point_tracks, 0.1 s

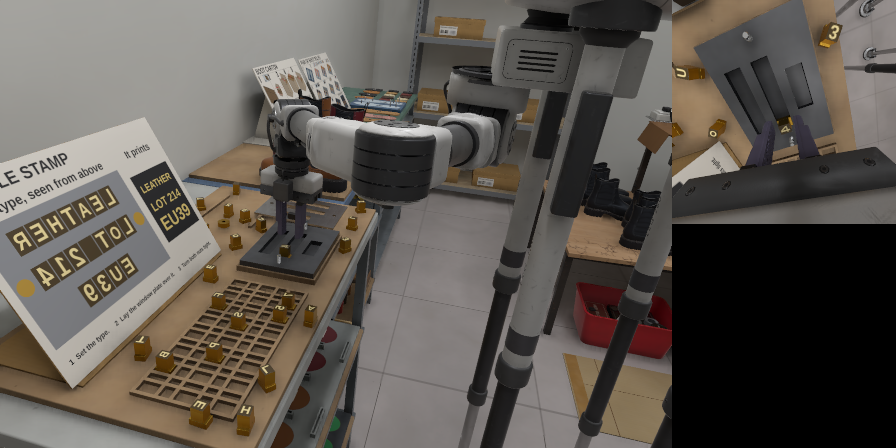R -91 11 969, -6 91 41, 92 21 -32, 27. Base. Camera 502, 6 -91 -42
0: (290.7, 171.4, 0.919)
1: (279.1, 226.3, 0.977)
2: (300.2, 231.2, 0.962)
base: (0.000, 0.000, 0.000)

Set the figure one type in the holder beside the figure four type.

0: (302.9, 163.3, 0.949)
1: (292.4, 215.7, 1.013)
2: (310.1, 223.2, 0.985)
